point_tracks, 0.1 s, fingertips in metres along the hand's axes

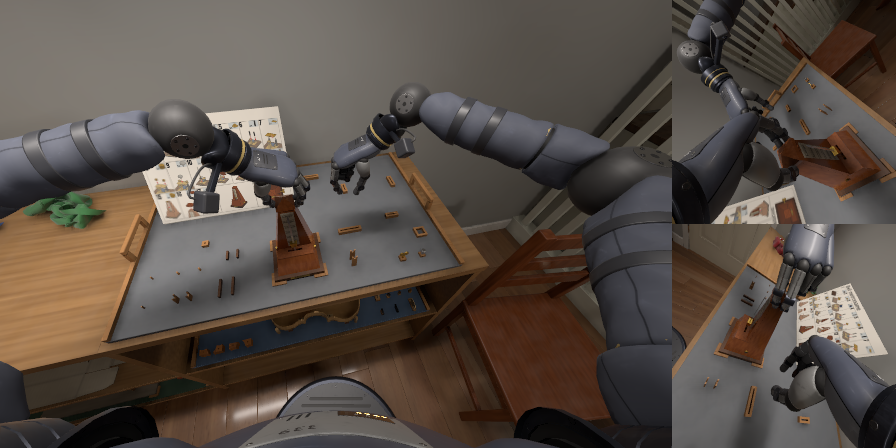R 29 -83 566, 0 64 76, -100 -3 2, 13, tips 15 27 124, 15 66 125, 6 43 74, -10 40 66, -22 39 60. L -109 -49 496, -5 41 91, -98 17 -13, 35, tips 16 -21 124, 24 -70 125, 7 -70 125, -10 -43 56, -22 -42 51. Base. Head 0 50. Camera 1408, 0 -64 -77
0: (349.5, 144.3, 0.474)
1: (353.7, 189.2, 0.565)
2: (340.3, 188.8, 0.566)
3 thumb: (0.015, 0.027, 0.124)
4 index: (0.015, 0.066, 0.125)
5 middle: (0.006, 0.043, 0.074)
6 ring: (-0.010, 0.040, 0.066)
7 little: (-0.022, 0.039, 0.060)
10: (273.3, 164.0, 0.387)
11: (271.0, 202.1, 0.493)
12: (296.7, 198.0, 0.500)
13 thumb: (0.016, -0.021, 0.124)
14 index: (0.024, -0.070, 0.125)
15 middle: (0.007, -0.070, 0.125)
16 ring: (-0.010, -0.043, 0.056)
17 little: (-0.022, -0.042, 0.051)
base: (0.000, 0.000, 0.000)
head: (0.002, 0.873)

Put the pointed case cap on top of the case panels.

0: (349.6, 144.3, 0.474)
1: (353.8, 189.2, 0.565)
2: (340.2, 188.8, 0.566)
5 middle: (0.006, 0.043, 0.073)
6 ring: (-0.010, 0.040, 0.065)
10: (273.5, 165.1, 0.389)
11: (274.7, 202.4, 0.495)
12: (293.4, 199.4, 0.501)
13 thumb: (0.018, -0.047, 0.117)
14 index: (0.022, -0.057, 0.122)
15 middle: (0.006, -0.057, 0.121)
16 ring: (-0.011, -0.044, 0.055)
17 little: (-0.021, -0.041, 0.051)
head: (0.004, 0.872)
